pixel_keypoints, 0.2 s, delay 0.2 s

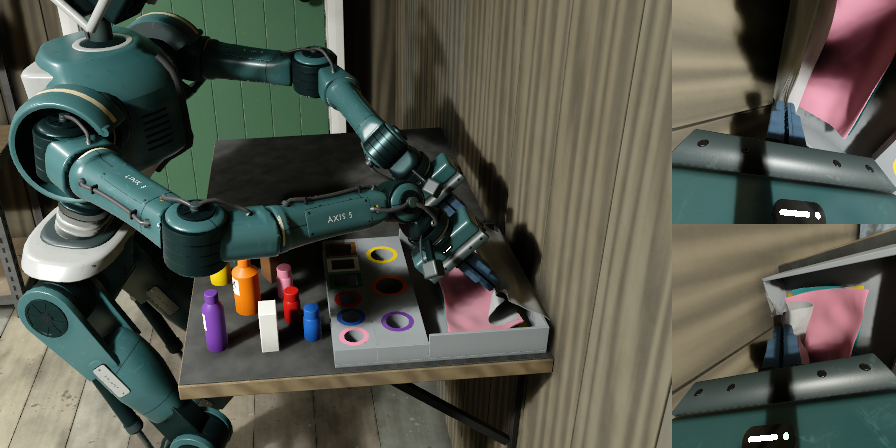R 240 87 1213, 72 57 39, -69 64 33, 2. L 232 -9 1377, 72 58 39, -69 65 32, 2. Base. Camera 1608, -3 -87 -50

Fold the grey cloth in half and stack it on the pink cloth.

R590531507644592508635602506 L574445506615510506623501507 B500500500
